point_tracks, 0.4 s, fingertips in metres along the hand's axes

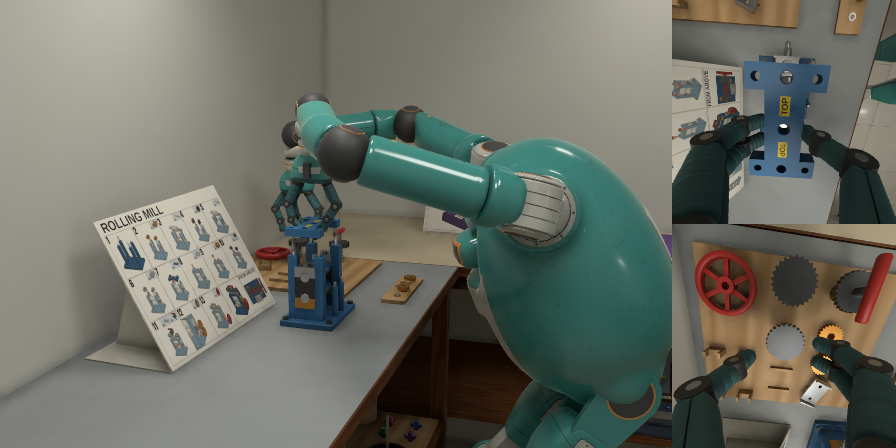R -98 6 2067, 1 98 22, 99 2 -15, 62, tips 0 -40 145, 12 39 146, -12 39 146. L -48 -1 1665, -1 97 24, 95 9 -31, 33, tips 0 25 145, 12 -26 146, -12 -26 146. Base. Camera 1369, -1 -98 -22
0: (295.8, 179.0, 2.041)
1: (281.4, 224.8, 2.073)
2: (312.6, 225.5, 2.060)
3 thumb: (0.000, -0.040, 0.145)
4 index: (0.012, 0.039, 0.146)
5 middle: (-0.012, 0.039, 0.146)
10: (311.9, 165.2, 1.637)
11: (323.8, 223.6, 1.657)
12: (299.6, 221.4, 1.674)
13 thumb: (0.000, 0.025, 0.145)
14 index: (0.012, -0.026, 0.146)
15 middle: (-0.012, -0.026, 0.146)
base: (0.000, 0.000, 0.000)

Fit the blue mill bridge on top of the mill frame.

0: (296.0, 178.9, 2.041)
1: (281.4, 224.7, 2.073)
2: (312.8, 225.4, 2.060)
10: (313.1, 164.4, 1.644)
11: (322.1, 222.0, 1.668)
12: (304.7, 220.4, 1.680)
13 thumb: (0.000, -0.005, 0.132)
14 index: (0.012, 0.002, 0.136)
15 middle: (-0.012, 0.002, 0.136)
